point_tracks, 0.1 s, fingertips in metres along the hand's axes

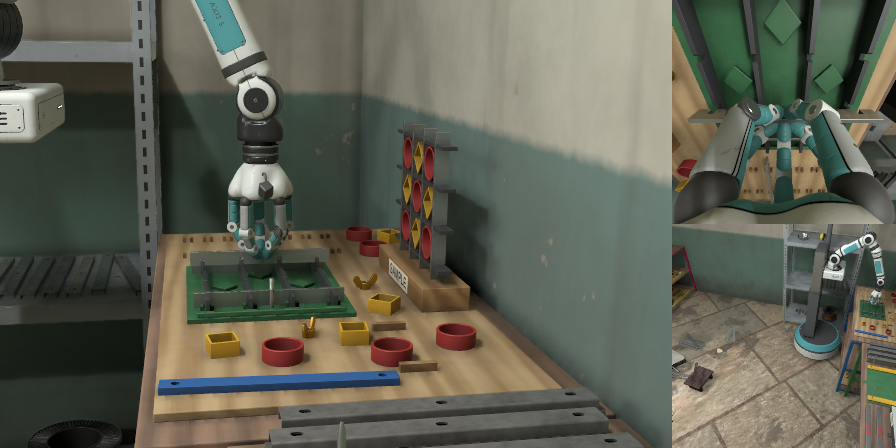R -125 44 1400, -1 98 21, -72 -15 68, 5, tips 0 -14 145, 12 -5 145, 6 11 144, -3 5 141, -13 -3 144. Base. Camera 414, 1 -98 -21
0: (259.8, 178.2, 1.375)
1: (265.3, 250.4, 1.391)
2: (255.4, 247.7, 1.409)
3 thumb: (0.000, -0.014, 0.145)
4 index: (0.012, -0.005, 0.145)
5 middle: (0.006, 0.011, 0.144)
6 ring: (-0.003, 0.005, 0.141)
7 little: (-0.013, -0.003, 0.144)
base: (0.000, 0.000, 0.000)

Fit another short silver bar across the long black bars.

0: (259.6, 179.3, 1.376)
1: (264.2, 251.1, 1.393)
2: (256.4, 249.1, 1.407)
3 thumb: (0.000, -0.001, 0.138)
4 index: (-0.004, 0.007, 0.132)
5 middle: (0.003, -0.006, 0.134)
6 ring: (0.002, -0.004, 0.134)
7 little: (0.004, -0.007, 0.134)
